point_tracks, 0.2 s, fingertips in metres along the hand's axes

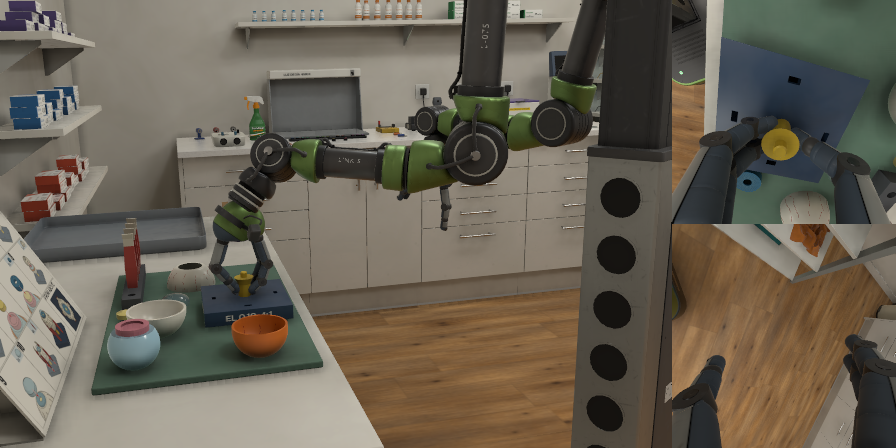R 229 -38 1808, -28 82 50, -65 -54 53, 126, tips 0 -75 146, 12 74 147, -12 74 147. L -167 110 1236, 2 97 24, -92 11 -37, 9, tips 0 13 143, 12 -15 145, -12 -12 145. Base. Camera 448, -2 -97 -23
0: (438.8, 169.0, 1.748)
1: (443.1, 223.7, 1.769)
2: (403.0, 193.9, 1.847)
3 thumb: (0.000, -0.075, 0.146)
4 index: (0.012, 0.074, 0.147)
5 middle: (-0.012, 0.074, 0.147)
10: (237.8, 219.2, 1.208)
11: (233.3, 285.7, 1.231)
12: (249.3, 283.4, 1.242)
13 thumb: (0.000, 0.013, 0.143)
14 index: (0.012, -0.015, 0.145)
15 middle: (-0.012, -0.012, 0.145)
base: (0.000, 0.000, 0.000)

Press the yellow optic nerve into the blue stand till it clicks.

0: (437.4, 169.1, 1.749)
1: (441.8, 223.8, 1.770)
2: (401.7, 194.1, 1.848)
10: (238.3, 218.0, 1.208)
11: (236.5, 284.2, 1.232)
12: (247.4, 282.6, 1.239)
13 thumb: (0.000, -0.006, 0.135)
14 index: (0.012, 0.002, 0.140)
15 middle: (-0.012, 0.003, 0.140)
